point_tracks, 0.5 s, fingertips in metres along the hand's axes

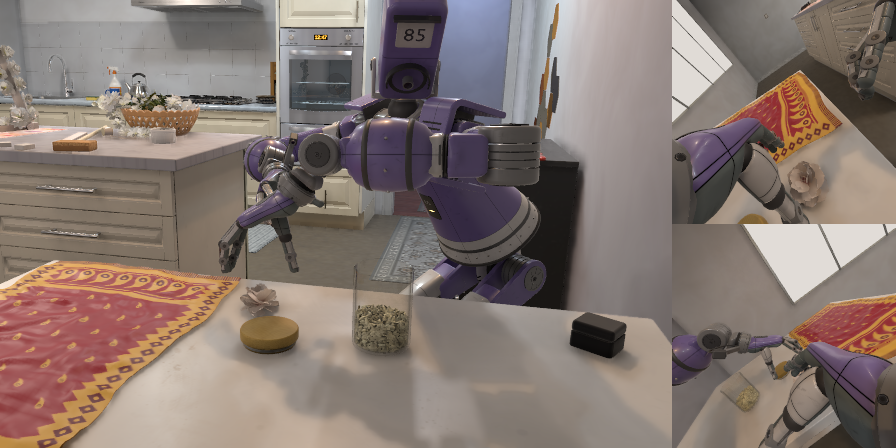R -76 -34 1162, 67 52 -53, -69 17 -71, 96, tips 15 -10 124, 21 103 125, 4 104 125, -13 104 121. L -128 70 1004, -2 97 24, 100 4 -6, 96, tips 15 9 124, 21 -102 125, 4 -103 125, -13 -103 121. Camera 405, 2 -97 -25
0: (260.9, 177.3, 1.225)
1: (317.7, 201.6, 1.203)
2: (275.2, 210.4, 1.121)
3 thumb: (0.015, -0.010, 0.124)
4 index: (0.021, 0.103, 0.125)
5 middle: (0.004, 0.104, 0.125)
6 ring: (-0.013, 0.104, 0.121)
10: (260.1, 195.1, 0.974)
11: (294.0, 264.6, 1.000)
12: (227.6, 261.8, 1.007)
13 thumb: (0.015, 0.009, 0.124)
14 index: (0.021, -0.102, 0.125)
15 middle: (0.004, -0.103, 0.125)
16 ring: (-0.013, -0.103, 0.121)

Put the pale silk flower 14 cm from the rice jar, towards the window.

0: (260.9, 177.0, 1.225)
1: (317.7, 201.5, 1.203)
2: (275.1, 210.1, 1.121)
3 thumb: (0.015, -0.010, 0.123)
10: (259.6, 199.1, 0.985)
11: (293.1, 267.7, 1.012)
12: (227.5, 264.8, 1.018)
14 index: (0.021, -0.101, 0.126)
